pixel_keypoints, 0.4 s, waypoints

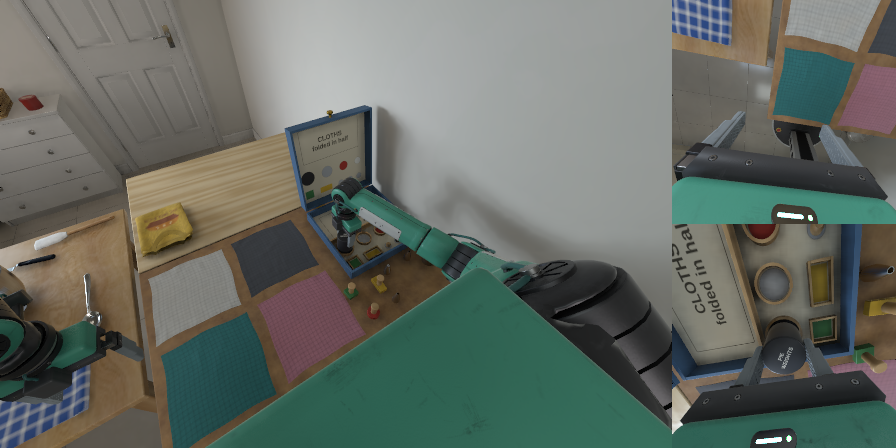R 33 47 912, 0 66 75, 52 64 -56, 56. L -407 256 442, 0 65 76, 85 -40 35, 110. Base. Head -31 49. Camera 1577, 0 -66 -75

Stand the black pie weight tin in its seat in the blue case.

R509486508503512504513530511 L201693499
